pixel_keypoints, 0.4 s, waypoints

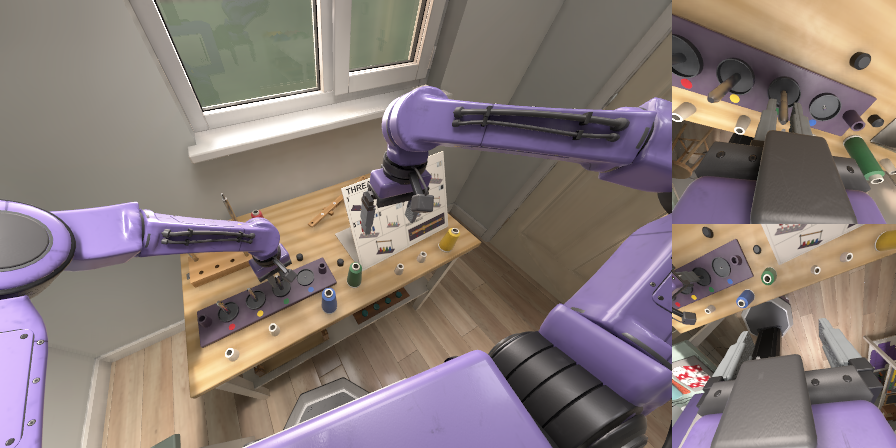R 112 -8 475, 0 66 76, 95 -24 20, 94. L -173 165 669, 0 66 75, 80 -46 40, 22. Base. Camera 699, 0 -65 -76

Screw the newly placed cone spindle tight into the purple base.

R564424500 L432548499442571507440591491 B500500500
